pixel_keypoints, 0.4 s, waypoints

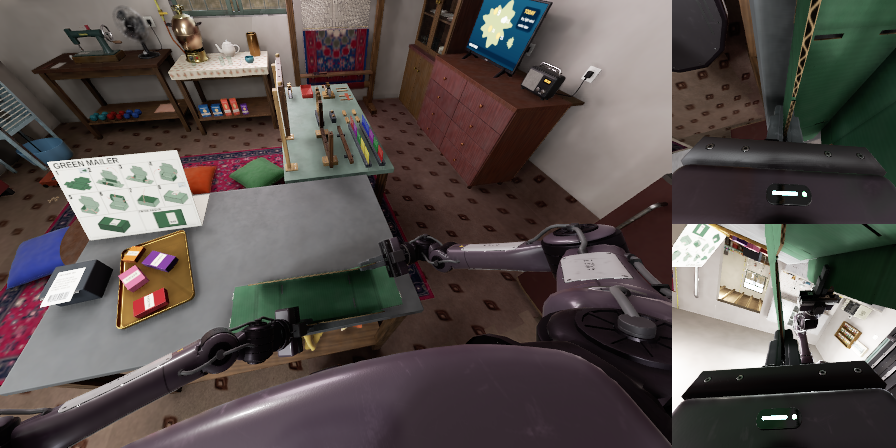R 81 124 658, -95 24 -20, 27 94 -19, 2. L -82 297 668, 42 20 88, -16 -94 29, 3. Base. Head -15 52. Camera 1522, 1 -63 -78

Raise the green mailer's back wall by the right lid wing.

R563547503526561500528568503 L446659504471642501472649505 B500500500
